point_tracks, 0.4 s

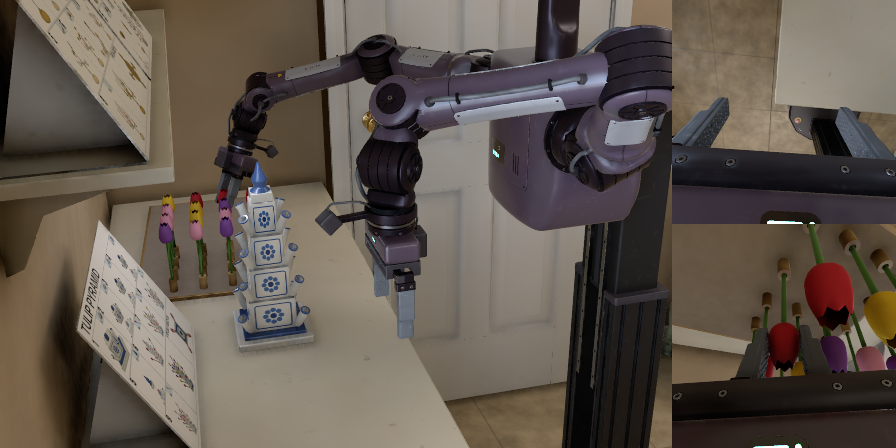R -268 -55 1945, -30 95 11, 62 29 -73, 29. L 78 116 1122, 5 92 40, -21 -38 90, 110. Base. Camera 852, -5 -92 -40
0: (237.4, 152.1, 1.931)
1: (217.8, 197.3, 1.963)
2: (228.6, 202.8, 1.927)
10: (389.6, 227.1, 1.074)
11: (379.3, 285.5, 1.180)
12: (404.9, 330.0, 1.063)
base: (0.000, 0.000, 0.000)

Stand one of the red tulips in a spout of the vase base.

0: (235.1, 128.3, 1.909)
1: (215.6, 174.7, 1.939)
2: (226.0, 179.5, 1.905)
10: (389.6, 227.2, 1.074)
11: (379.2, 285.6, 1.180)
12: (404.9, 330.1, 1.063)
